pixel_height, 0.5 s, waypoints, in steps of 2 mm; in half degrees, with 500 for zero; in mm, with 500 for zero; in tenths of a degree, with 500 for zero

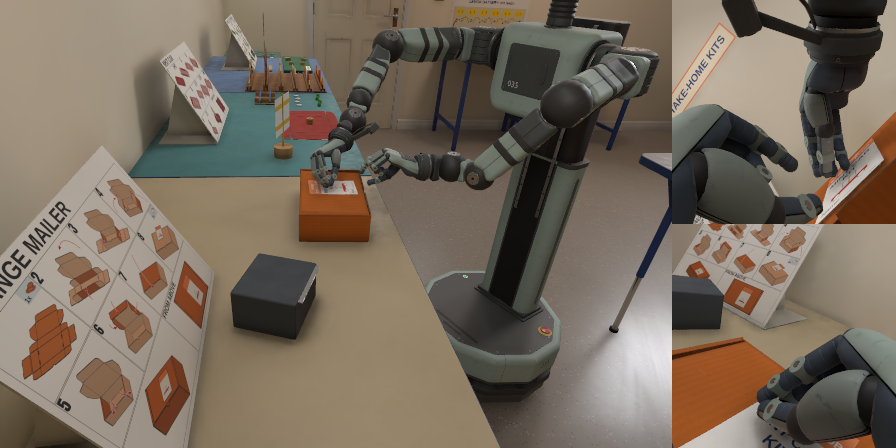R 2 428 941, 12 74 -66, -86 -26 -45, 0, tips 13 37 103, 19 44 106, 4 41 105, -10 38 100. L 93 414 956, -79 60 -8, 60 80 6, 12, tips 13 -22 105, 13 -57 105, 5 -37 62, -8 -34 55. Base. Camera 1318, 2 50 87, 100 -4 0

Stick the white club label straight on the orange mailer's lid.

R320178448501500499500t500502499i500498499m500500500r499504503 L370185445500503502501t500500500i500500500m500500500r500500499 B500500500
